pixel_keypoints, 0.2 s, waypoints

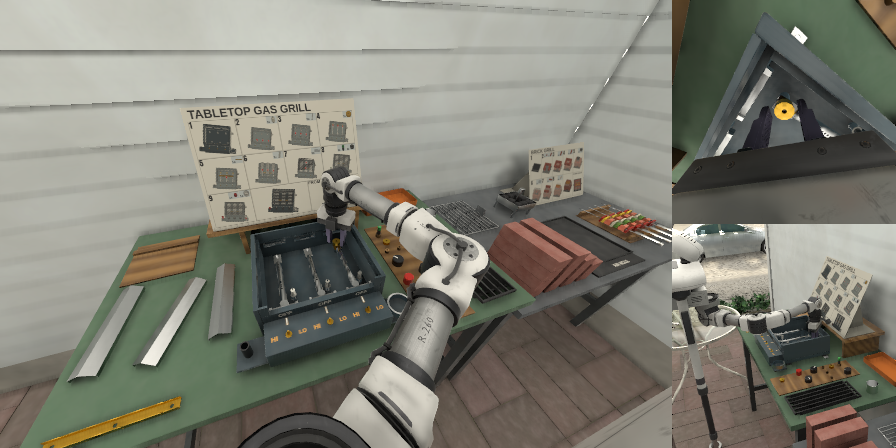R 0 54 757, 0 79 62, 91 25 -32, 36. Base. Head -19 38. Camera 1442, 0 -79 -62

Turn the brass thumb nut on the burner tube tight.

R499479500491523485507522515 B500500500
